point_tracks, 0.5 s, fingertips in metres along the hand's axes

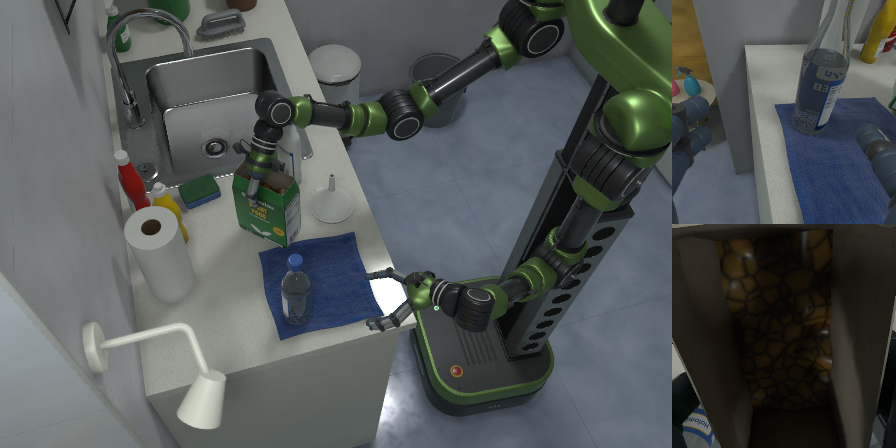R -178 -85 1572, -1 58 82, 48 -71 51, 77, tips 0 -47 145, 12 47 147, -12 47 147. L 84 174 1423, -94 22 25, -3 -82 58, 107, tips 0 63 146, 12 -61 147, -12 -61 147. Camera 2462, 1 -58 -82
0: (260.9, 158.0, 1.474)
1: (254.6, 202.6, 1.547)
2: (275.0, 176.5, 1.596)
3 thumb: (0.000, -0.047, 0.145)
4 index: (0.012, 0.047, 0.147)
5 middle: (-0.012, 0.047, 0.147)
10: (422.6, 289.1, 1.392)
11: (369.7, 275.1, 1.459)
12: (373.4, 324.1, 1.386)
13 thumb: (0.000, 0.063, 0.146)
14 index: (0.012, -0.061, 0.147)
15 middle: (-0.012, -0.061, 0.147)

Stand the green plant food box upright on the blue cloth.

0: (297.9, 179.5, 1.423)
1: (295.2, 223.7, 1.498)
2: (303.8, 197.6, 1.544)
3 thumb: (0.000, -0.026, 0.144)
4 index: (0.012, 0.029, 0.146)
5 middle: (-0.012, 0.029, 0.146)
10: (423.1, 289.2, 1.392)
11: (370.1, 275.2, 1.459)
12: (373.8, 324.3, 1.386)
14 index: (0.012, -0.062, 0.147)
15 middle: (-0.012, -0.062, 0.146)
